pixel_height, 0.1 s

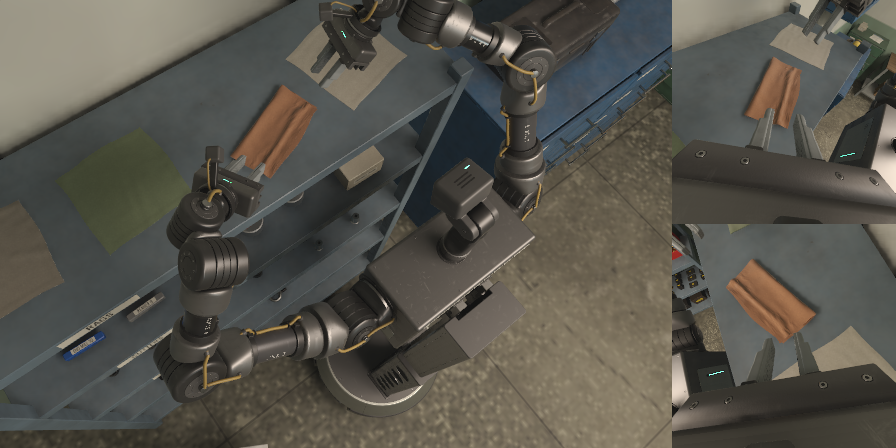R 40 912 665, -51 82 -26, -46 0 89, 28. L -91 913 455, 32 56 77, 92 0 -39, 28. Camera 1009, 7 93 35, 100 -7 0

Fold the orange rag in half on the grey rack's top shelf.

R322075096 L251166096
